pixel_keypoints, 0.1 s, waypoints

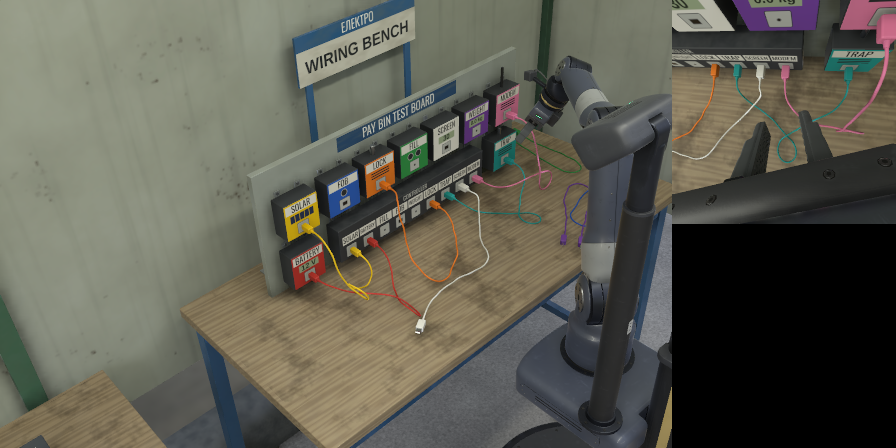R 493 -237 1975, -35 56 75, 51 -55 66, 34. Base. Camera 1242, -8 -81 -58

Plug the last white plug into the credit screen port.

R709328493678385489685368493 B500500500
